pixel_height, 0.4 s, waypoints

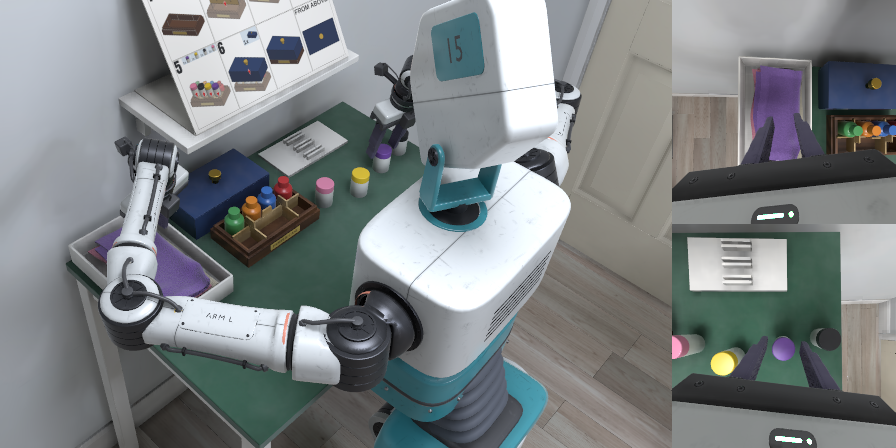R 201 1129 1414, -16 97 20, 80 0 61, 60. L -275 1052 1019, -16 95 28, 56 -15 82, 37. Base. Camera 1194, 5 70 71, 100 -8 0

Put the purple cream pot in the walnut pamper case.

R381146065500500500488 B500500500
